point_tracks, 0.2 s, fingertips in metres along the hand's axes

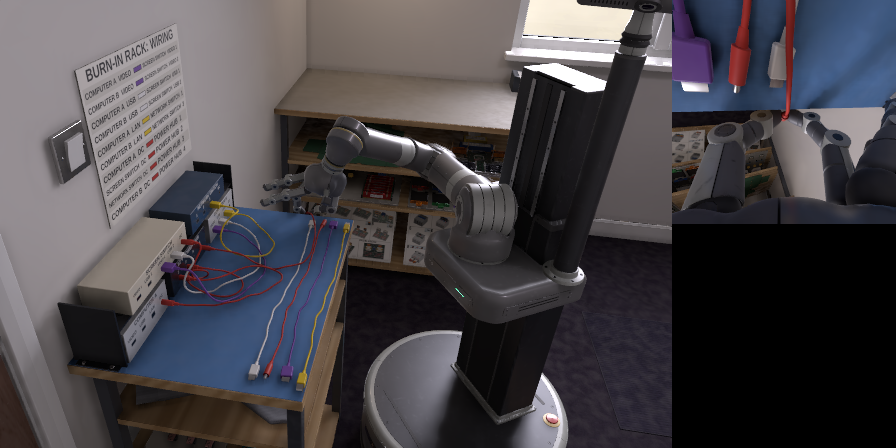R -78 -34 1497, -38 64 66, -92 -30 -25, 4, tips 0 -14 175, 30 126 156, 0 13 177, -30 127 155. Base. Camera 756, 3 -85 -52
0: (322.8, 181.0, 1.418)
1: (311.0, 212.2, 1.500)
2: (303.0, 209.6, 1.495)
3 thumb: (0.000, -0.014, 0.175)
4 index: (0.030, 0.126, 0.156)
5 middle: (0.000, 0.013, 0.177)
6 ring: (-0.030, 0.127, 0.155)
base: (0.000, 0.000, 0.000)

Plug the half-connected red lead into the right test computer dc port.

0: (322.2, 177.5, 1.411)
1: (310.1, 208.8, 1.493)
2: (303.4, 206.6, 1.489)
3 thumb: (0.000, 0.019, 0.154)
4 index: (0.030, 0.126, 0.155)
5 middle: (0.000, -0.038, 0.140)
6 ring: (-0.030, 0.128, 0.155)
